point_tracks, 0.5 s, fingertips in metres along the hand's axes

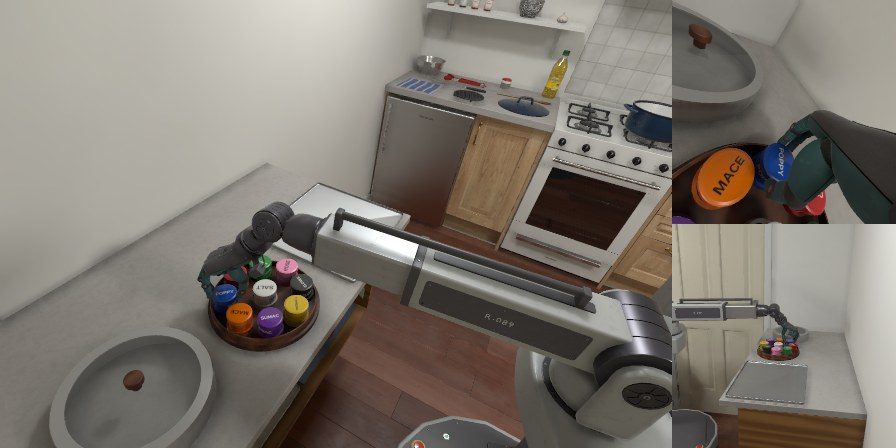R -251 153 832, -9 80 60, -99 -10 -2, 47, tips 16 15 122, 24 77 123, 7 77 123, -8 28 64, -17 31 57. Camera 1565, 9 -80 -60
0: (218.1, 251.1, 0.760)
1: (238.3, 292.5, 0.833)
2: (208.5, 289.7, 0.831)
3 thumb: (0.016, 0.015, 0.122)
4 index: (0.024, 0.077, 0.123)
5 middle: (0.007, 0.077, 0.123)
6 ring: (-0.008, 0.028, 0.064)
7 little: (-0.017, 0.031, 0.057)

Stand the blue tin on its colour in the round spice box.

0: (218.2, 252.4, 0.762)
1: (240.7, 293.8, 0.835)
2: (206.4, 290.5, 0.834)
3 thumb: (0.015, 0.009, 0.122)
4 index: (0.024, 0.085, 0.123)
5 middle: (0.006, 0.085, 0.123)
6 ring: (-0.008, 0.028, 0.066)
7 little: (-0.016, 0.031, 0.057)
